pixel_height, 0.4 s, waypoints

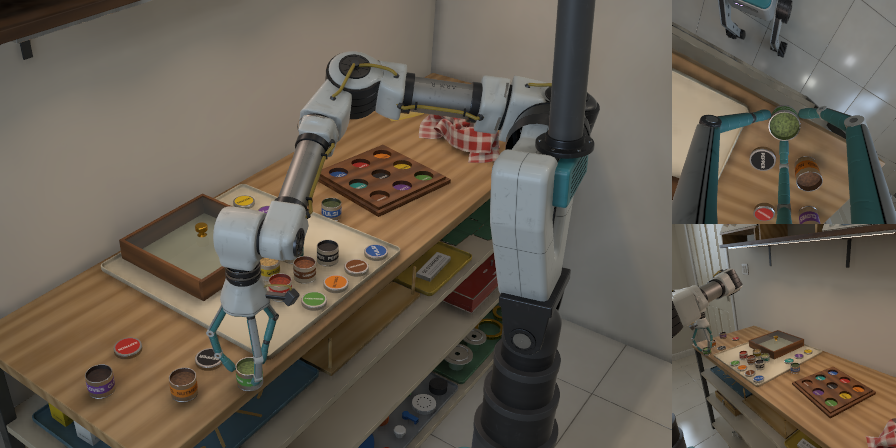R -154 1011 1106, 0 100 0, -63 0 -78, 50, tips 0 -30 199, 28 16 199, -28 16 199. Base. Camera 1047, 0 54 84, 100 0 0

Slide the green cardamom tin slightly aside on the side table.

R249367036500500500480t500506499i494497500m506497499
